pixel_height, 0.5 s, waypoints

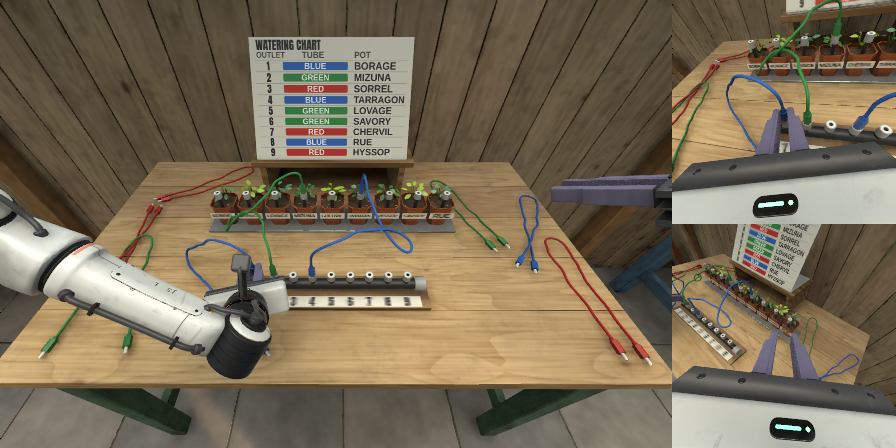R 380 289 363, -45 56 70, 84 0 54, 24. L -177 494 348, -22 54 81, 97 1 26, 13. Base. Head 0 45. Camera 575, 0 71 70, 100 0 0

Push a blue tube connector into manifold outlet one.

R565190285500500500500 L253273071501499501487
